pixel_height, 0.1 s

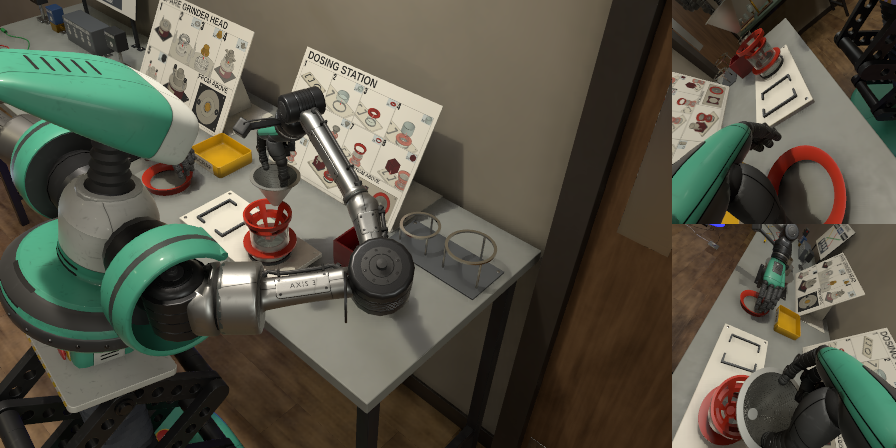R -122 735 1043, -1 100 0, -47 0 88, 38, tips 13 8 125, 20 78 125, 6 44 74, -9 41 66, -21 39 60. L -419 902 1305, 4 100 -2, -80 4 60, 96, tips 15 17 120, 21 -112 121, 3 -112 123, -12 -112 119, -28 -110 98. Base. Camera 957, 0 64 77, 100 0 0

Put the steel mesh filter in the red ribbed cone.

R265183190500497500514t499490499i500508500m500500500l500500500 L164165055500500500499t500500500i500500499m500500500r500500500l500500500
